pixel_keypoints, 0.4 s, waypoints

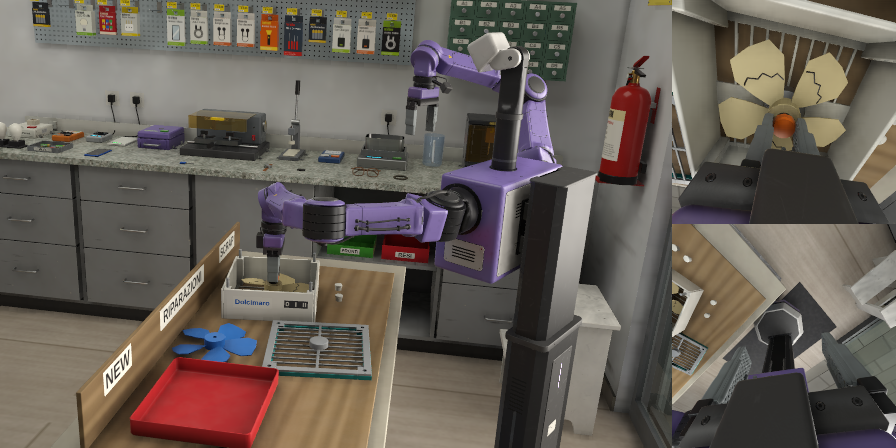R 251 -282 2011, -5 95 31, 66 -20 73, 94. L -168 136 1820, -5 95 31, 1 -31 95, 28. Base. Camera 787, 5 -95 -31

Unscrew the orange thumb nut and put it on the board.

R586296500572360500593354500 L438510500435571492438575508 B500500500
